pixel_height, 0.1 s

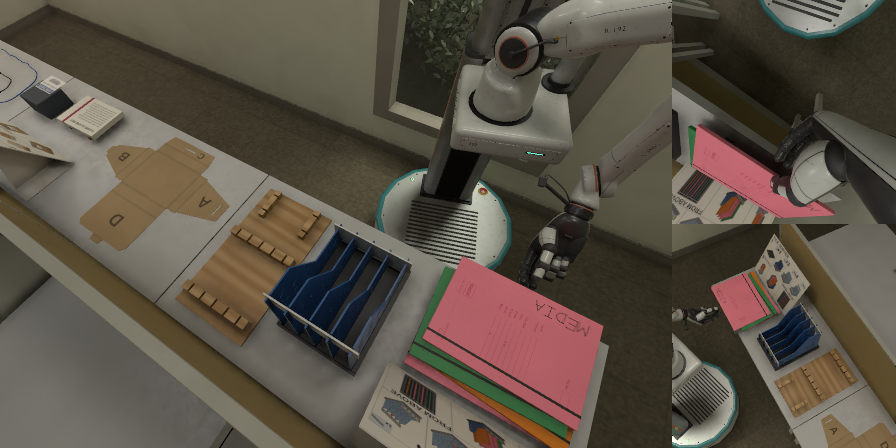R 468 828 304, -54 0 -84, 0 100 0, 22, tips 21 45 177, 33 88 178, 9 88 178, -14 57 94, -30 55 84. Base. Camera 874, -4 86 50, 100 5 0

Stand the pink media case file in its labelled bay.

R532279045501500501501t500500500i500500500r500500500l500501500
